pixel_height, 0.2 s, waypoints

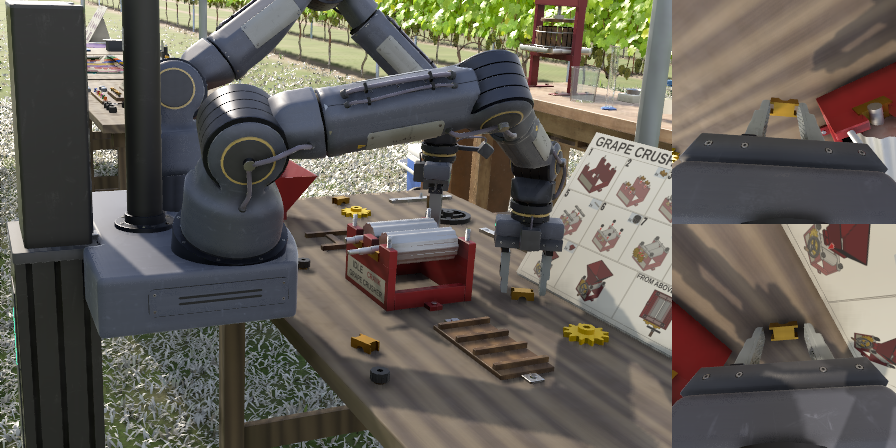R 342 496 1406, 0 100 0, 99 0 -13, 54. L 206 438 1599, 0 100 1, -18 1 -98, 37. Base. Camera 519, 1 27 96, 100 -4 0

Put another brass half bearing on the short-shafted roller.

R522285023 L436190141500481500490 B500500500
